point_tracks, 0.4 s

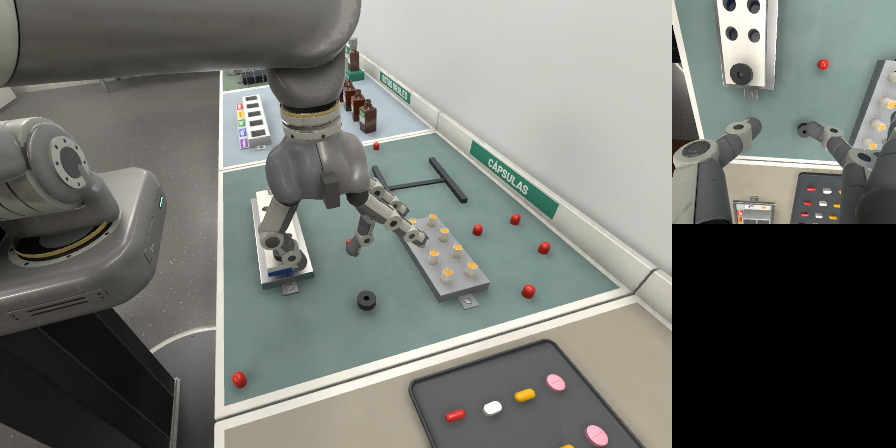R -13 36 450, 6 76 65, 96 -23 18, 56, tips 0 -41 176, 30 125 157, 0 39 178, -30 123 158. Base. Camera 407, -6 -76 -65
0: (317.0, 174.7, 0.372)
1: (298.3, 255.9, 0.443)
2: (351.6, 242.3, 0.457)
3: (0.000, -0.041, 0.176)
4: (0.030, 0.125, 0.157)
5: (0.000, 0.039, 0.178)
6: (-0.030, 0.123, 0.158)
base: (0.000, 0.000, 0.000)

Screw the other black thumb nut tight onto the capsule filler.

0: (334.0, 179.3, 0.363)
1: (320.8, 271.3, 0.420)
2: (358.3, 238.8, 0.461)
6: (-0.030, 0.124, 0.158)
